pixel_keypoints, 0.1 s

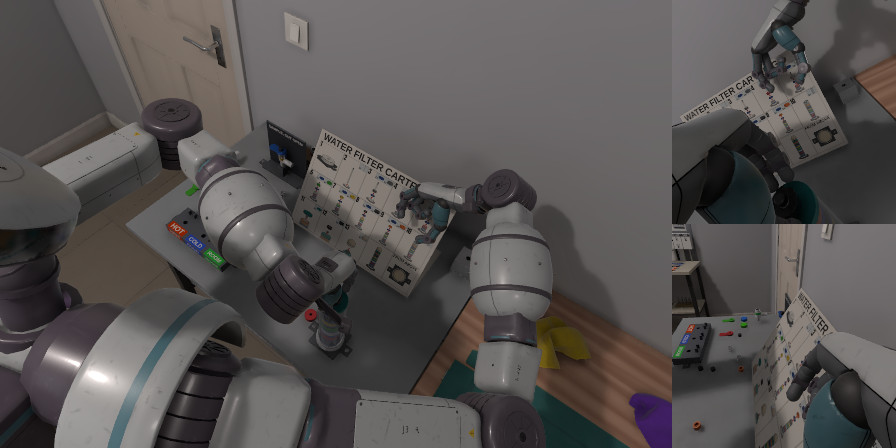R 181 6 1023, -46 68 57, -45 -73 51, 39, tips 22 17 145, 22 98 146, 9 54 93. L -3 151 892, -2 56 83, -47 72 -51, 40, tips 21 -28 153, 34 -88 154, 9 -88 154. Base. Camera 1063, 4 -59 -81

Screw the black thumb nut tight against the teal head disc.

R601449500579517498565487502t500500500i500500500m500500500 L499564500490621501503587500t500500500i500500500 B500500500
